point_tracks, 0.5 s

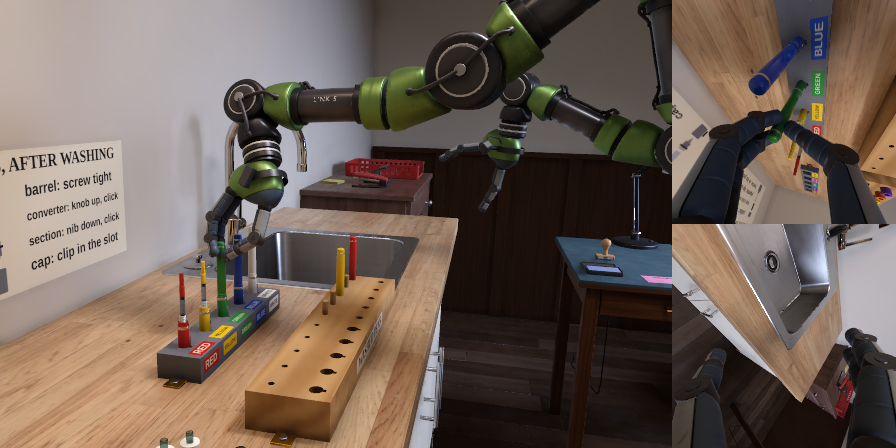R 300 -101 1350, -58 58 57, -53 -80 28, 126, tips 0 -75 146, 12 74 147, -12 74 147. L -172 41 903, -44 90 -3, 83 39 -41, 0, tips 0 7 144, 12 -10 146, -12 -9 147. Base. Camera 365, 2 -98 -20
0: (502.9, 145.4, 1.281)
1: (483.4, 204.5, 1.329)
2: (446.1, 155.3, 1.370)
3: (0.000, -0.075, 0.146)
4: (0.012, 0.074, 0.147)
5: (-0.012, 0.074, 0.147)
10: (258.2, 180.3, 0.907)
11: (229.0, 252.3, 0.899)
12: (219.4, 247.1, 0.907)
13: (0.000, 0.007, 0.144)
14: (0.012, -0.010, 0.146)
15: (-0.012, -0.009, 0.147)
base: (0.000, 0.000, 0.000)

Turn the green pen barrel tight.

0: (503.4, 145.3, 1.280)
1: (483.7, 204.4, 1.328)
2: (446.5, 155.1, 1.369)
10: (246.0, 187.7, 0.836)
11: (219.3, 253.9, 0.887)
12: (224.2, 247.5, 0.905)
13: (0.000, -0.006, 0.137)
14: (0.012, 0.003, 0.141)
15: (-0.012, 0.002, 0.142)
